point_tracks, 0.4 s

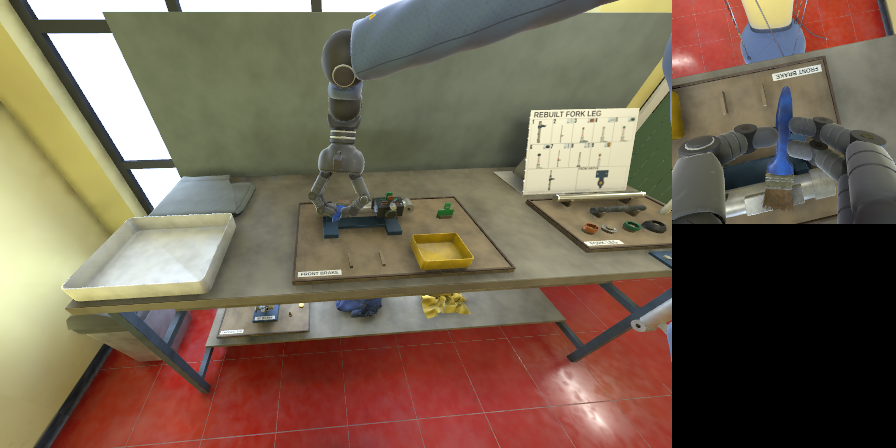R 5 -24 614, -6 94 35, -98 -12 15, 10, tips 0 -18 158, 15 15 160, -15 15 160. Base. Camera 485, 0 -77 -64
0: (339.8, 167.3, 0.572)
1: (342.5, 214.4, 0.612)
2: (331.3, 213.1, 0.617)
3: (0.000, -0.018, 0.158)
4: (0.015, 0.015, 0.160)
5: (-0.015, 0.015, 0.160)
base: (0.000, 0.000, 0.000)

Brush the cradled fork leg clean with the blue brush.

0: (337.2, 167.5, 0.572)
1: (338.0, 214.4, 0.612)
2: (330.5, 213.5, 0.615)
3: (0.000, 0.003, 0.145)
4: (0.015, -0.004, 0.148)
5: (-0.015, -0.004, 0.149)
